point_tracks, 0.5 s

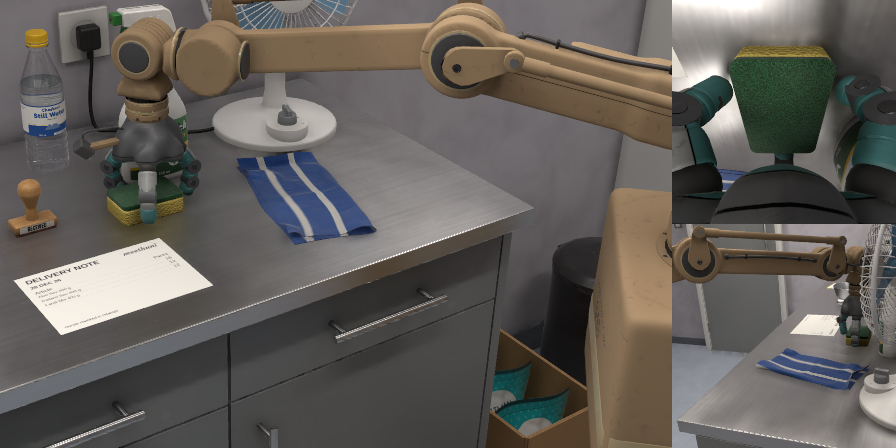R -268 -46 1618, -4 88 48, -10 -48 87, 94, tips 0 -57 120, 50 29 120, -50 29 120. Camera 770, 3 -88 -48
0: (146.4, 114.4, 1.561)
1: (147.8, 209.7, 1.568)
2: (151.7, 173.9, 1.668)
3: (0.000, -0.057, 0.120)
4: (0.050, 0.029, 0.120)
5: (-0.050, 0.029, 0.120)

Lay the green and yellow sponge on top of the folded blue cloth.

0: (146.3, 114.4, 1.561)
1: (148.3, 204.7, 1.581)
2: (151.2, 178.3, 1.655)
3: (0.000, -0.040, 0.120)
4: (0.036, 0.021, 0.120)
5: (-0.036, 0.021, 0.120)
